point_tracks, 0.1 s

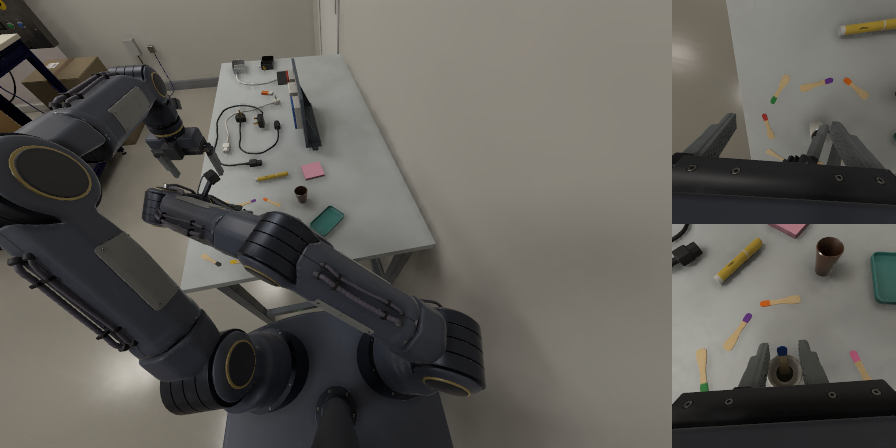R -280 -39 677, 35 -2 94, 86 41 -31, 33. L -385 -146 625, 0 55 83, 100 -6 4, 110. Camera 618, 0 -55 -84
0: (207.2, 208.4, 0.565)
1: (236.0, 206.9, 0.686)
2: (248.8, 213.7, 0.669)
10: (170.5, 132.2, 0.524)
11: (220.6, 169.3, 0.627)
12: (172.9, 171.8, 0.622)

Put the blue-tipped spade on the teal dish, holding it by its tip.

0: (207.3, 208.4, 0.565)
1: (240.0, 208.9, 0.681)
2: (244.8, 211.5, 0.674)
10: (170.5, 132.3, 0.524)
11: (220.6, 169.3, 0.627)
12: (172.9, 171.8, 0.622)
